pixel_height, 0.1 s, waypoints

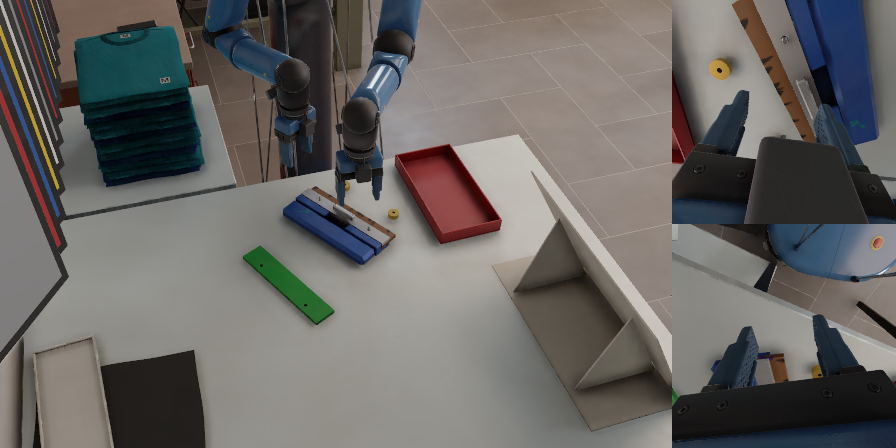R -95 1112 1363, 0 100 0, 63 0 77, 59. L 50 1106 1206, 0 100 0, -97 0 -23, 72. Camera 1186, 0 70 71, 100 0 0

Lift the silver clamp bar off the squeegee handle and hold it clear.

R295153073500504500500 L347195082500586500500
